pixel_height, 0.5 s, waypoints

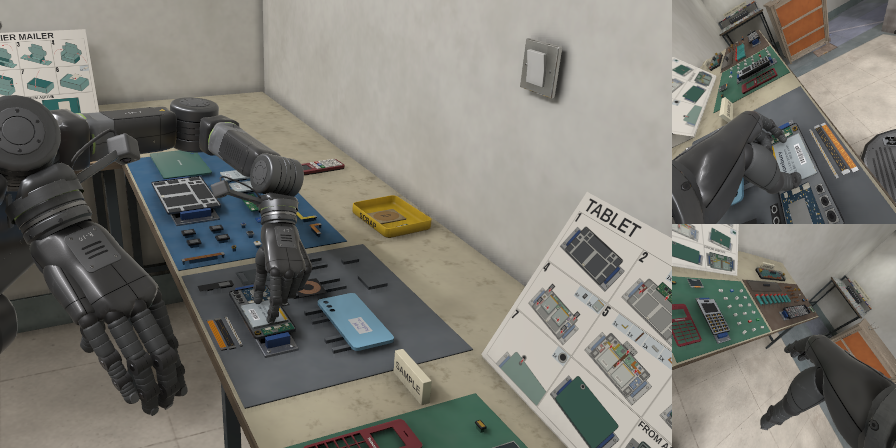R -184 393 537, 0 100 0, 82 0 -58, 96, tips 15 -12 123, 21 106 124, 4 106 125, -13 107 122, -28 104 102. L -102 609 992, -21 97 -10, -41 0 91, 35, tips 16 -11 125, 16 -77 125, 6 -45 64, -10 -42 57, -22 -42 51. Base. Camera 647, 1 42 91, 100 -2 0

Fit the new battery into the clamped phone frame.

R129363253500500500500 L264308034500501499485t501482498i501518497m500500500r500500500l500500500 B500500500
